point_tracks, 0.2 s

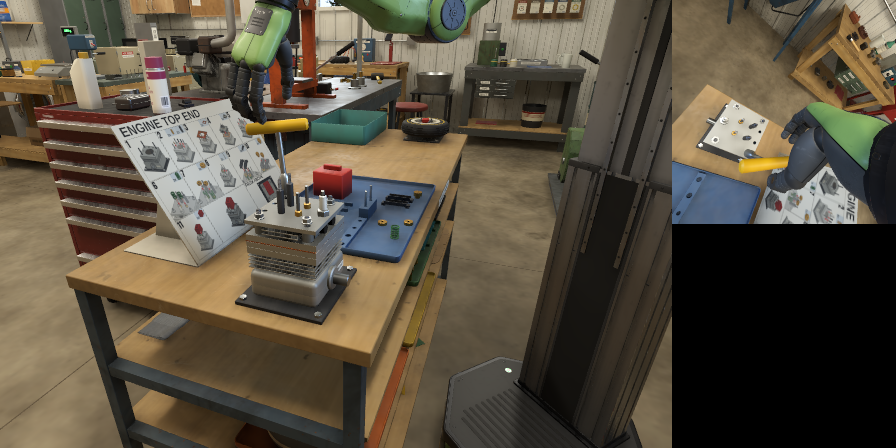R -101 -193 673, 3 67 74, -51 65 -57, 60, tips 15 9 124, 21 84 125, 4 85 125, -12 85 121. Base. Camera 1240, -1 -91 -42
0: (259.5, 25.9, 0.584)
1: (286.1, 90.5, 0.695)
2: (256.5, 114.9, 0.650)
3: (0.015, 0.009, 0.124)
4: (0.021, 0.084, 0.125)
5: (0.004, 0.085, 0.125)
6: (-0.012, 0.085, 0.121)
base: (0.000, 0.000, 0.000)

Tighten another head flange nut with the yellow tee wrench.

0: (259.4, 22.4, 0.587)
1: (288.8, 92.2, 0.692)
2: (253.4, 112.3, 0.647)
3: (0.015, 0.009, 0.125)
